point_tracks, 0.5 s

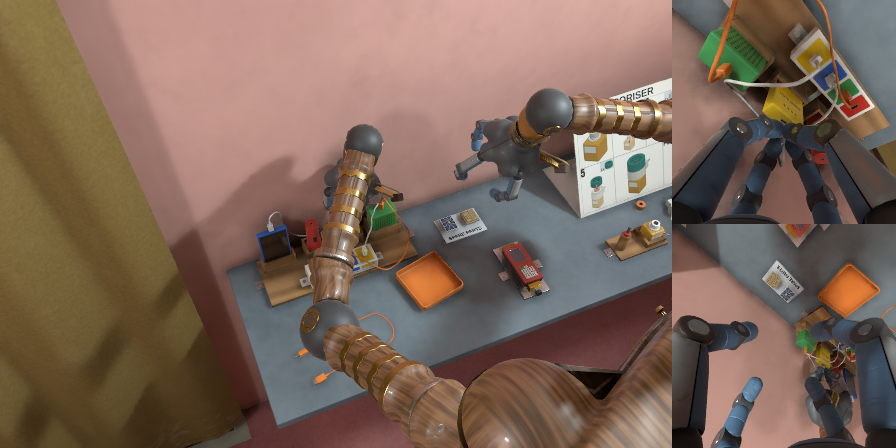R 330 -122 1434, -18 28 94, -93 25 -25, 90, tips 0 -55 179, 54 0 179, 0 54 179, -55 0 179. L 23 -39 1618, -12 46 88, 35 85 -39, 2, tips 0 10 178, 14 0 178, 0 -11 178, -12 1 179. Base. Camera 1425, -6 -60 -80
0: (508.9, 146.1, 1.321)
1: (507.2, 161.7, 1.448)
2: (463.4, 173.3, 1.420)
3: (0.000, -0.055, 0.179)
4: (0.054, 0.000, 0.179)
5: (0.000, 0.054, 0.179)
6: (-0.055, 0.000, 0.179)
10: (351.5, 182.4, 1.512)
11: (345.9, 211.0, 1.613)
12: (342.8, 203.7, 1.622)
13: (0.000, 0.010, 0.178)
14: (0.014, 0.000, 0.178)
15: (0.000, -0.011, 0.178)
16: (-0.012, 0.001, 0.179)
base: (0.000, 0.000, 0.000)

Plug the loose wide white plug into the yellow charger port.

0: (509.0, 146.1, 1.321)
1: (507.3, 161.8, 1.448)
2: (463.4, 173.4, 1.420)
4: (0.055, 0.000, 0.180)
5: (0.000, 0.055, 0.179)
10: (351.5, 185.2, 1.519)
11: (345.9, 213.3, 1.621)
12: (343.0, 206.5, 1.629)
13: (0.000, -0.009, 0.164)
14: (-0.016, 0.000, 0.157)
15: (0.000, 0.020, 0.157)
16: (0.021, 0.000, 0.155)
